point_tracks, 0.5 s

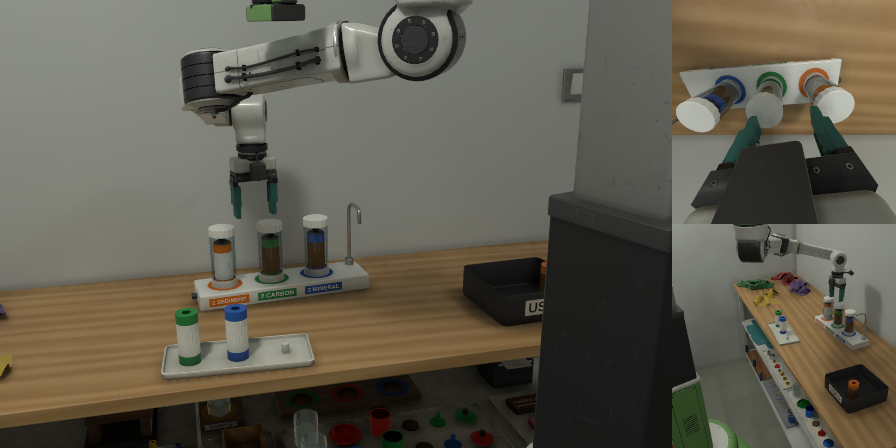R -183 -31 1542, 1 96 28, -91 13 -39, 72. Base. Camera 613, -2 -96 -28
0: (251.5, 157.1, 1.508)
1: (273.3, 206.9, 1.560)
2: (234.5, 211.8, 1.524)
base: (0.000, 0.000, 0.000)

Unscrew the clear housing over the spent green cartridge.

0: (265.1, 155.9, 1.516)
1: (286.5, 205.7, 1.567)
2: (247.8, 210.2, 1.534)
